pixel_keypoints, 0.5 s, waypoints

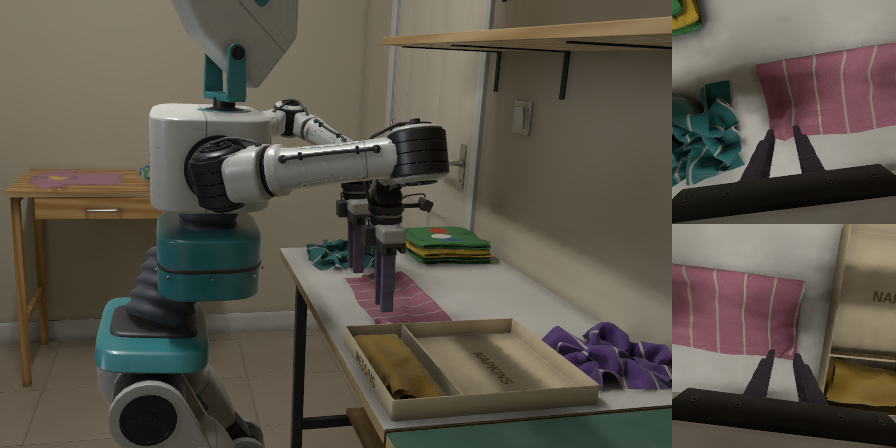R 96 156 1366, -1 97 24, 19 23 -95, 34. L 48 98 1625, 1 97 24, 22 23 -95, 34. Base. Camera 513, 5 -97 -23

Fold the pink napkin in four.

R555489500554568503564581500 L512462488522540488516530493 B500500500
